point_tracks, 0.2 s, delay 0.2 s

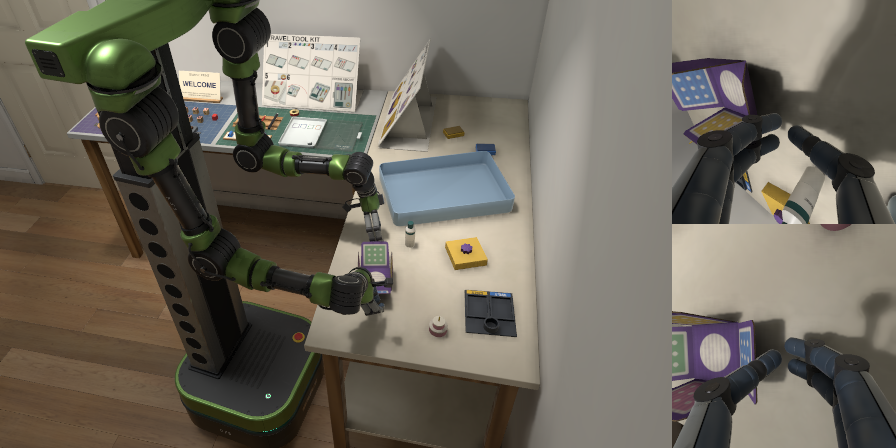R 110 213 1476, 40 48 78, 3 84 -54, 4, tips 0 -11 145, 12 10 146, -12 11 147. L 128 45 1667, 21 97 12, 22 -16 96, 6, tips 0 13 146, 12 -11 147, -12 -11 147. Base. Camera 1999, -6 -74 -67
0: (359.6, 284.0, 1.382)
1: (375.2, 297.5, 1.482)
2: (375.9, 305.6, 1.469)
3: (0.000, -0.011, 0.145)
4: (0.012, 0.010, 0.146)
5: (-0.012, 0.011, 0.147)
10: (368.7, 199.6, 1.653)
11: (377.3, 236.9, 1.680)
12: (376.1, 238.5, 1.655)
13: (0.000, 0.013, 0.146)
14: (0.012, -0.011, 0.147)
15: (-0.012, -0.011, 0.147)
base: (0.000, 0.000, 0.000)

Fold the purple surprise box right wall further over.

0: (361.8, 274.2, 1.383)
1: (375.2, 283.9, 1.490)
2: (376.0, 292.1, 1.479)
3: (0.000, -0.012, 0.145)
10: (368.7, 199.8, 1.653)
11: (377.4, 237.1, 1.680)
12: (376.1, 238.8, 1.655)
13: (0.000, 0.012, 0.146)
